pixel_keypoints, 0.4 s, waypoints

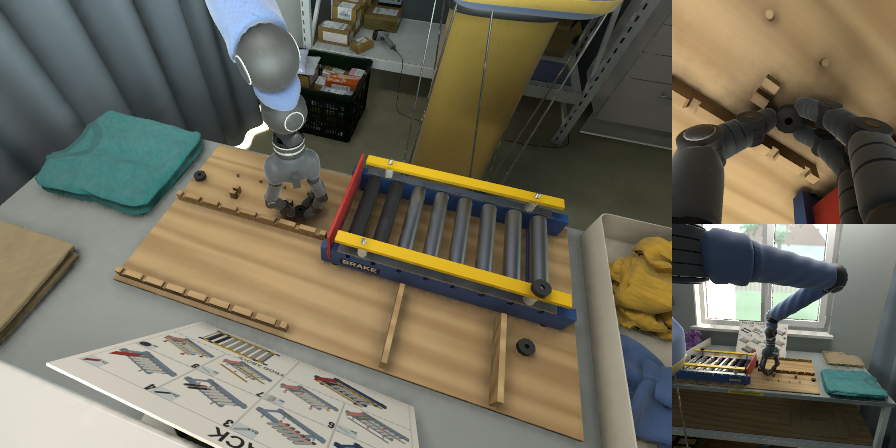R -88 -36 787, 0 59 81, 97 -21 15, 16, tips 0 -18 176, 15 20 178, -15 20 178. Base. Camera 653, 0 -59 -81

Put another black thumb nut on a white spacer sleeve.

R466360313467437336476431339t500517493i500485495m500483494 B500500500
